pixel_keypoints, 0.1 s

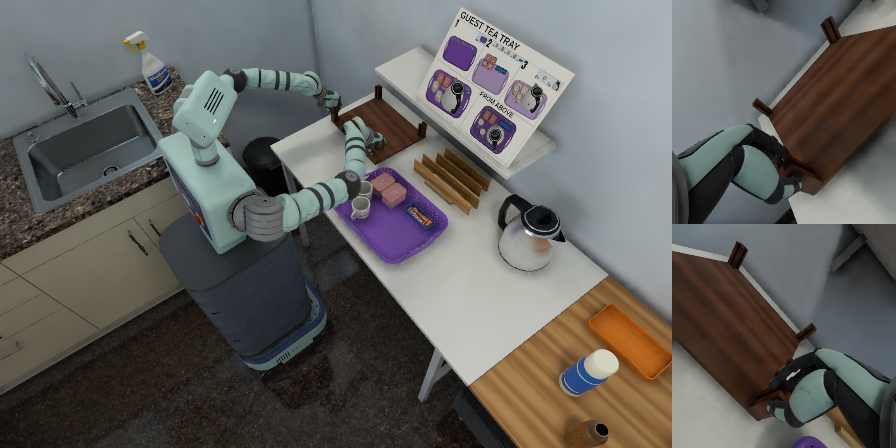R 154 -288 1695, 6 57 82, 83 -48 27, 13, tips 12 25 104, 23 45 103, 2 56 106. L -7 -485 1843, 6 57 82, -83 48 -27, 18, tips 13 -24 104, 18 -54 105, 4 -54 105. Base. Camera 1318, -8 -56 -83

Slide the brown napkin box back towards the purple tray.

R533359494530394495534392493t504526489i494489495m501484494 L491298494490335496494331493t503472488i499519493m500510496 B500500500
